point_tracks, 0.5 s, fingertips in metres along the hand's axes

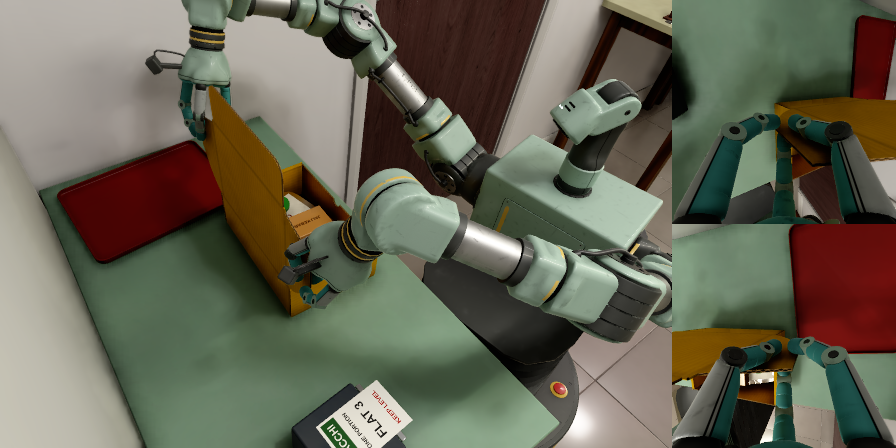R -249 -174 925, -16 89 43, -5 -44 90, 10, tips 0 -12 147, 12 7 147, -12 7 147. L -42 84 732, -46 41 78, -78 -61 -14, 12, tips 0 14 146, 12 -7 147, -12 -7 147. Base. Camera 768, 4 -69 -73
0: (204.9, 64.0, 0.874)
1: (200.1, 132.1, 0.912)
2: (203.2, 127.7, 0.939)
3 thumb: (0.000, -0.012, 0.147)
4 index: (0.012, 0.007, 0.147)
5 middle: (-0.012, 0.007, 0.147)
10: (345.2, 249.8, 0.638)
11: (298.0, 273.5, 0.730)
12: (314.8, 286.3, 0.734)
13 thumb: (0.000, 0.014, 0.146)
14 index: (0.012, -0.007, 0.147)
15 middle: (-0.012, -0.007, 0.147)
base: (0.000, 0.000, 0.000)

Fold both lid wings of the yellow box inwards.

0: (204.6, 64.0, 0.875)
1: (200.4, 131.3, 0.917)
2: (202.4, 128.4, 0.935)
3 thumb: (0.000, -0.003, 0.146)
4 index: (0.004, 0.002, 0.146)
5 middle: (-0.009, 0.005, 0.145)
10: (345.1, 249.7, 0.638)
11: (301.1, 275.9, 0.731)
12: (311.7, 283.9, 0.734)
13 thumb: (0.000, 0.005, 0.143)
14 index: (-0.001, 0.001, 0.140)
15 middle: (0.000, 0.000, 0.140)
